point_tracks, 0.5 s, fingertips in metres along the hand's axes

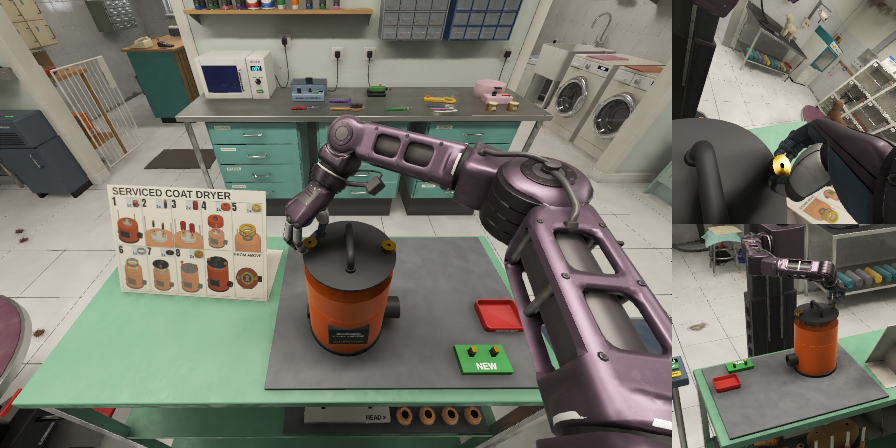R -49 36 507, 0 75 66, -83 37 -43, 19, tips 11 23 104, 20 55 105, 5 54 105, -9 36 47, -18 35 43. Base. Camera 653, 0 -75 -66
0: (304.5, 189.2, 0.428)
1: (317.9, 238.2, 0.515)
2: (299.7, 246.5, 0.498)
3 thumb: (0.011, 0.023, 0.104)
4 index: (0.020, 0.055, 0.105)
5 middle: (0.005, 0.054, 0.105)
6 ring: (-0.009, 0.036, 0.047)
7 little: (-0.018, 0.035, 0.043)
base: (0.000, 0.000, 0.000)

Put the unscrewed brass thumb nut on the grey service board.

0: (305.2, 177.0, 0.413)
1: (315.7, 231.1, 0.498)
2: (304.1, 236.2, 0.487)
3 thumb: (0.014, 0.042, 0.098)
4 index: (0.018, 0.044, 0.101)
5 middle: (0.005, 0.046, 0.102)
